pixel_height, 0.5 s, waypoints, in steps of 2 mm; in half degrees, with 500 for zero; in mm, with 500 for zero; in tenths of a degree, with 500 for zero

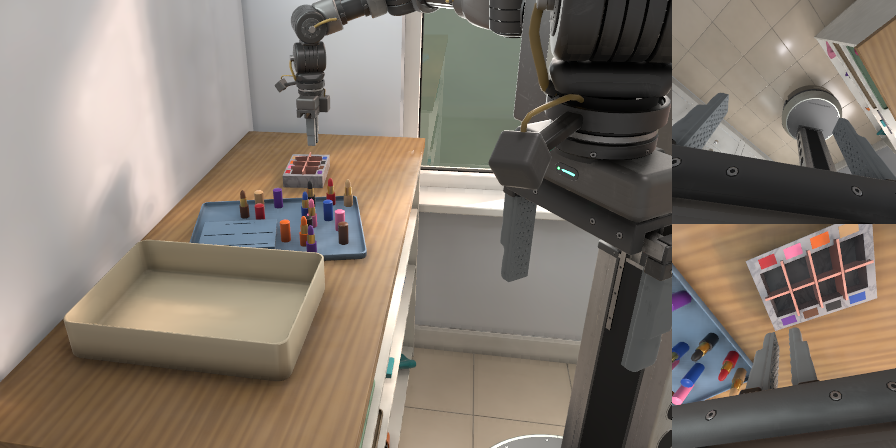R -75 533 1508, -1 100 0, 22 0 97, 13. L 162 259 370, 0 100 0, -43 0 90, 110. Base. Camera 1519, -1 46 89, 100 3 0

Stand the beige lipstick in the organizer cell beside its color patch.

R345160488500569500500 L570302630 B500500500
